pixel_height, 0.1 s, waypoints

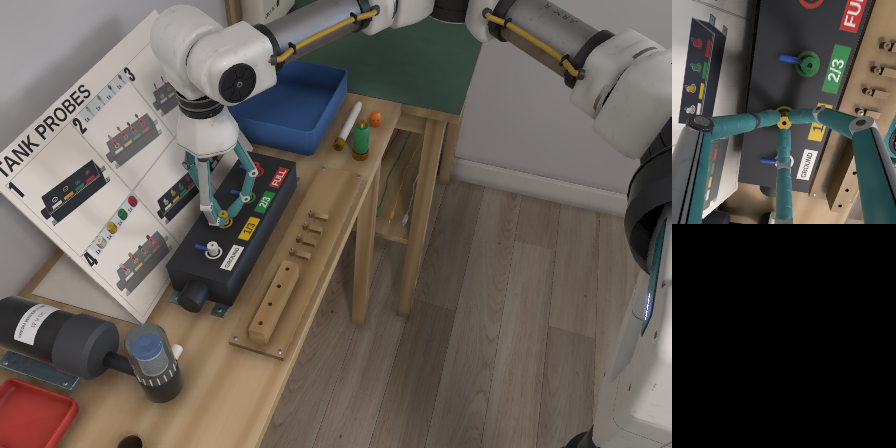R -168 661 631, 0 100 0, 80 0 -60, 9, tips 0 -11 199, 10 6 199, -9 5 199. Base. Camera 741, 1 73 68, 100 -1 0

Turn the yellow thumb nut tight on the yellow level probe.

R222212081500553500491t500513495i482489492m518490492 B500500500
